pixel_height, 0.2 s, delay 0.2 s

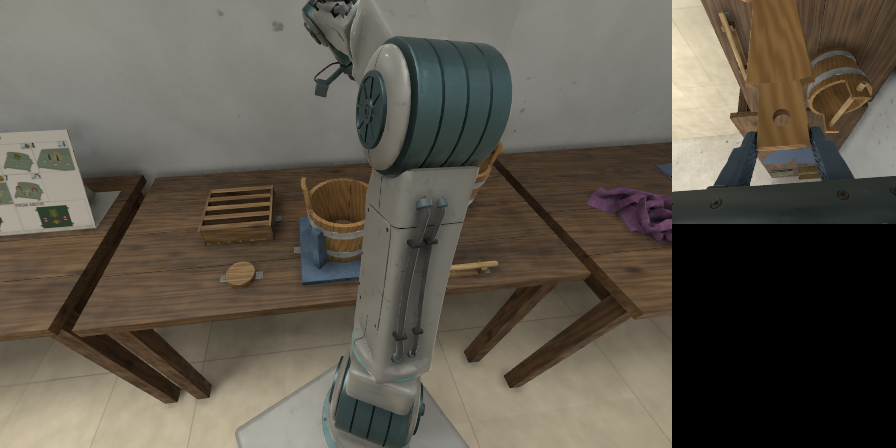R 128 261 586, 63 78 8, -12 -1 99, 50. Base. Camera 678, 0 71 70, 100 0 0

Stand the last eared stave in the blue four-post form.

R388147338499500499488 B500500500
